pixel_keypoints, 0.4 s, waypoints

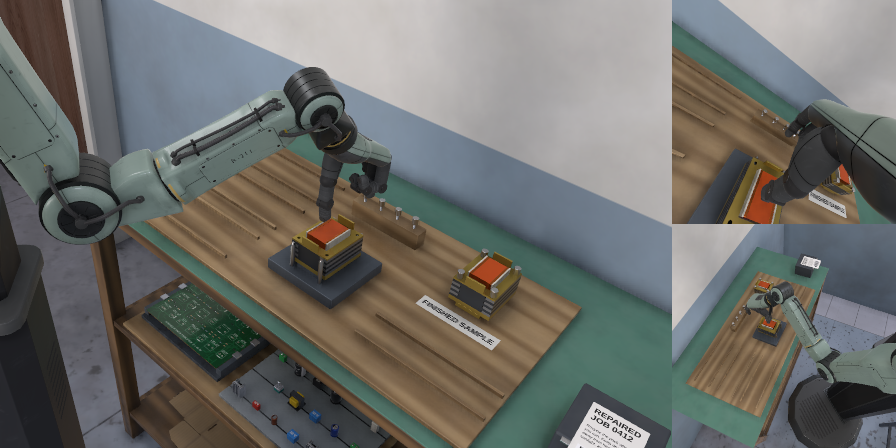R 22 -42 1086, -9 80 59, 71 -37 60, 62, tips 20 1 149, 20 112 150, 8 53 89, -13 48 80. Base. Camera 744, 9 -80 -59

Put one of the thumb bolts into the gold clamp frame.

R549354577528446582553434563t500517500i500484500m500500500r500500500
